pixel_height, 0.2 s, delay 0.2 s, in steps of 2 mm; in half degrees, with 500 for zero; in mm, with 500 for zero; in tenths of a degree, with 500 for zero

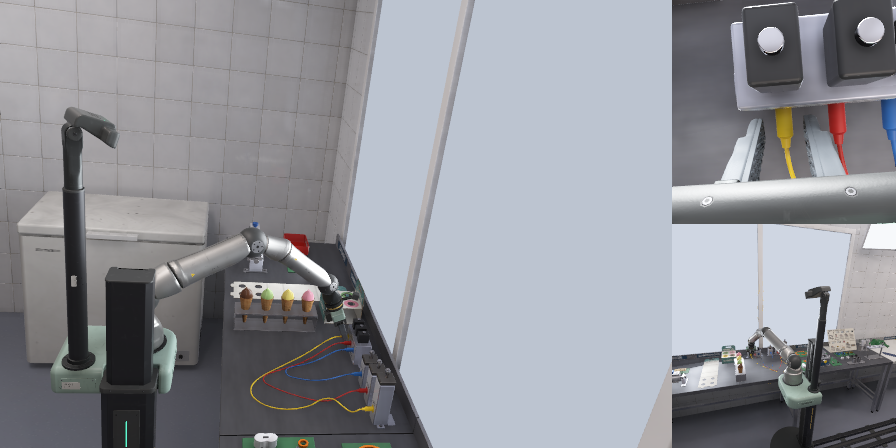R 180 1130 1874, 39 92 7, 17 0 -99, 32. Base. Camera 1188, 5 35 94, 99 -13 0

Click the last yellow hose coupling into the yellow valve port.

R334318059500500500522
